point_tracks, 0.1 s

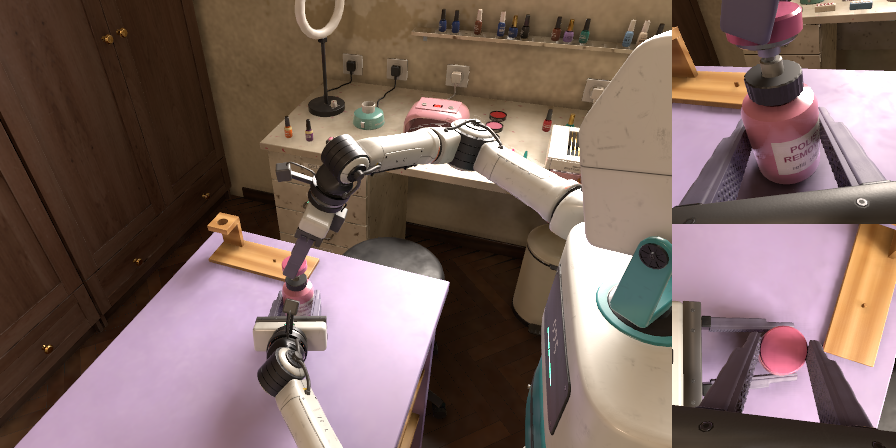R -79 71 958, -36 67 64, 21 -62 76, 47. L -76 153 1035, 4 -32 95, 100 -2 -5, 63. Base. Camera 1594, -4 -78 -62
0: (314.9, 217.5, 0.880)
1: (288.9, 272.0, 0.932)
2: (298.5, 248.5, 0.983)
10: (291.5, 326.5, 0.921)
11: (318.2, 296.3, 1.033)
12: (278.6, 296.9, 1.037)
base: (0.000, 0.000, 0.000)

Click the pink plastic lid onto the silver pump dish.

0: (315.9, 224.0, 0.889)
1: (292.2, 275.8, 0.946)
2: (299.7, 256.6, 0.988)
10: (291.6, 326.6, 0.922)
11: (317.2, 296.4, 1.033)
12: (279.8, 296.9, 1.037)
